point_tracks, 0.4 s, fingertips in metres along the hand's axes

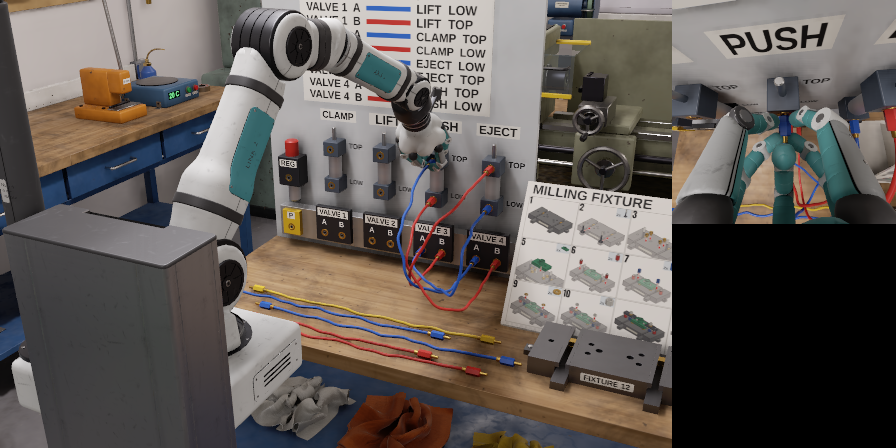R 201 -135 1689, 26 49 83, 18 82 -54, 22, tips 0 -22 146, 23 -8 148, 5 12 145, 12 -17 93, -10 0 144. Base. Camera 799, -3 -93 -38
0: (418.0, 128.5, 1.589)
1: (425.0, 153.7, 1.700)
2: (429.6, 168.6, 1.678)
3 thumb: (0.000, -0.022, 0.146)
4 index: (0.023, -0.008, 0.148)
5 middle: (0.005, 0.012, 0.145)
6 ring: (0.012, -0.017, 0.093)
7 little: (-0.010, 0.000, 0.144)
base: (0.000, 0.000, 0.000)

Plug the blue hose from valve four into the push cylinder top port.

0: (417.4, 129.9, 1.588)
1: (425.3, 157.4, 1.695)
2: (428.3, 167.2, 1.681)
3 thumb: (0.000, -0.025, 0.147)
4 index: (0.024, -0.007, 0.146)
5 middle: (-0.005, 0.001, 0.137)
6 ring: (0.012, -0.017, 0.094)
7 little: (0.002, 0.007, 0.136)
